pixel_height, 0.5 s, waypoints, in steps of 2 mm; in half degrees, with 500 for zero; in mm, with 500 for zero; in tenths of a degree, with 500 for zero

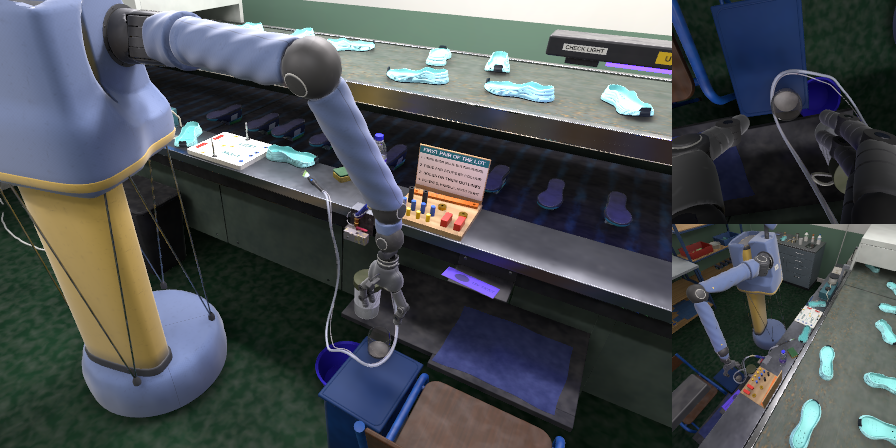R 150 965 997, 0 100 1, -69 -1 72, 92, tips 0 -58 177, 15 56 178, -15 56 178. Base. Camera 1562, 0 55 83, 100 -1 0

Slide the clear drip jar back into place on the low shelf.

R382311293500500500501t500500500i500501500m500500500 B500501500
